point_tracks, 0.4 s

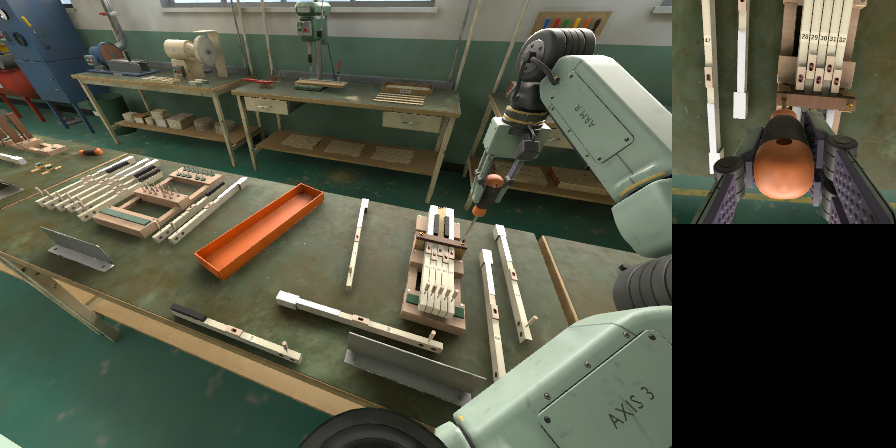R 330 -69 537, 0 76 65, -97 -17 19, 31. Base. Camera 539, 0 -76 -66
0: (513.1, 136.7, 0.459)
1: (499.8, 192.8, 0.532)
2: (474.5, 189.4, 0.542)
base: (0.000, 0.000, 0.000)

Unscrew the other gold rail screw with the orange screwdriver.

0: (512.3, 134.0, 0.456)
1: (495.9, 193.0, 0.523)
2: (477.0, 184.9, 0.547)
